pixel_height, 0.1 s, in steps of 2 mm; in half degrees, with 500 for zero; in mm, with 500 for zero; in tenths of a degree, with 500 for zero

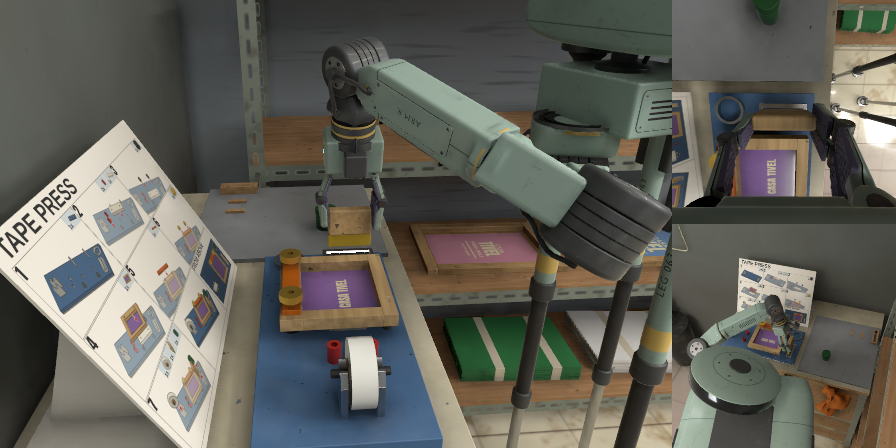R 22 350 794, -2 98 22, 100 0 9, 69. Base. Camera 1311, 0 42 91, 100 0 0

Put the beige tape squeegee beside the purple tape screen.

R349215481500500501488 B500500500
